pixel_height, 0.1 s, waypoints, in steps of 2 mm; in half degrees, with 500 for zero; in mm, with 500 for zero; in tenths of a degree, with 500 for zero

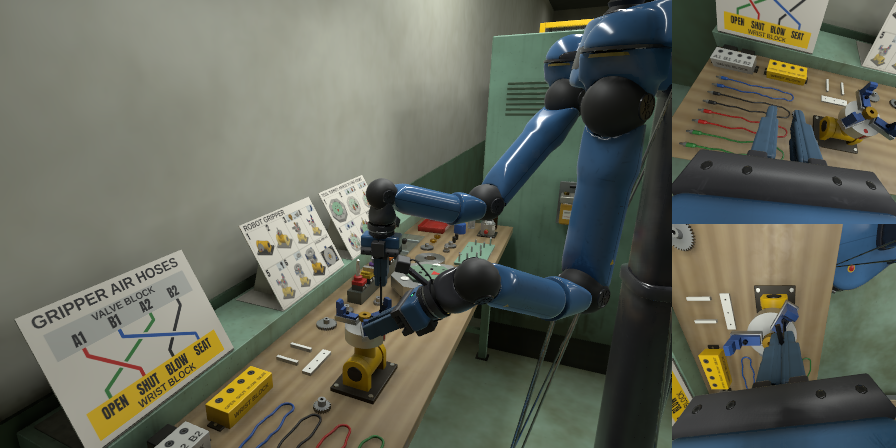R 102 470 1055, 0 100 0, 95 0 -30, 4. L 62 443 774, -74 57 35, 43 0 90, 20. Base. Camera 1542, -1 29 96, 100 3 0

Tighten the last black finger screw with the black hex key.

R380279536501416500496 L373326550500501500500 B500500500
